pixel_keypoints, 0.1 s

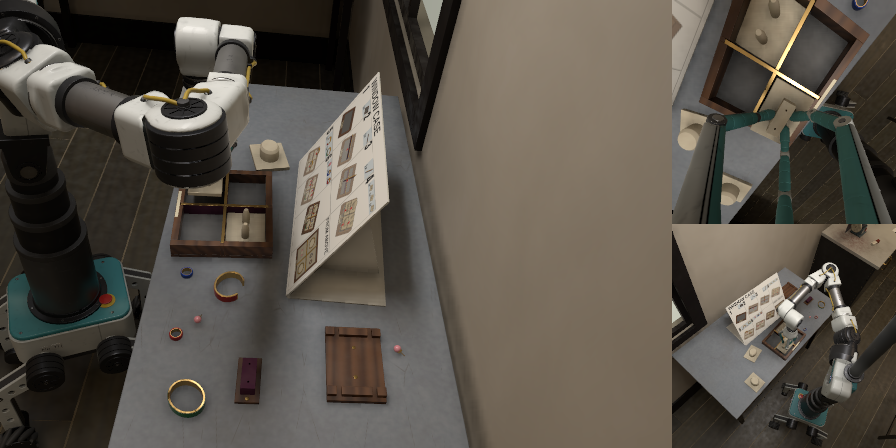R -279 -112 1254, -12 72 68, -99 -3 -14, 21, tips 0 -22 199, 13 8 198, -11 8 198. Base. Camera 1707, 12 -72 -68

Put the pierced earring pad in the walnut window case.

R364355505373425504360424505t500506499i498496499m502494498 B500500500
